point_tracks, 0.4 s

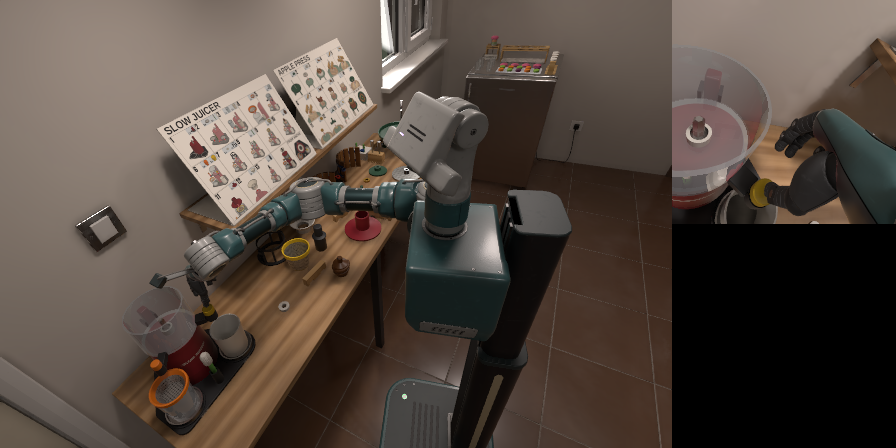R -355 192 901, -2 83 56, -60 -46 66, 38, tips 15 20 124, 24 73 126, 6 74 126, -10 40 66, -21 39 60. Base. Camera 1661, -12 -77 -63
0: (191.3, 260.6, 0.834)
1: (205.0, 302.0, 0.882)
2: (197.7, 289.0, 0.920)
3: (0.015, 0.020, 0.124)
4: (0.024, 0.073, 0.126)
5: (0.006, 0.074, 0.126)
6: (-0.010, 0.040, 0.066)
7: (-0.021, 0.039, 0.060)
base: (0.000, 0.000, 0.000)

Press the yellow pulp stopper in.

0: (192.5, 262.0, 0.838)
1: (206.0, 303.0, 0.886)
2: (198.8, 290.1, 0.924)
6: (-0.010, 0.041, 0.066)
7: (-0.021, 0.039, 0.059)
